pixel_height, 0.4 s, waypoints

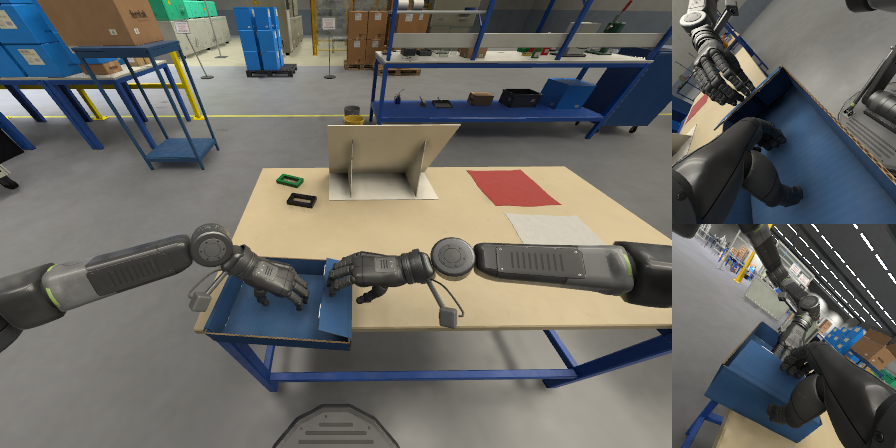R 25 451 243, -46 88 3, -88 -47 7, 53, tips 15 13 124, 21 81 126, 4 81 125, -12 82 122, -27 84 109. L -130 515 254, 0 100 1, -100 0 9, 69, tips 14 -5 124, 20 -88 125, 4 -89 125, -12 -91 122, -27 -90 109. Base. Head 0 39. Camera 532, 0 70 72, 100 0 0

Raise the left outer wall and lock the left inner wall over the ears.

R341297063499500487499t500501500i500500500m500500500r500499500l500499500 L281305007499500500502t501501500i500498500m500499500r500500500l499498499 B500500500
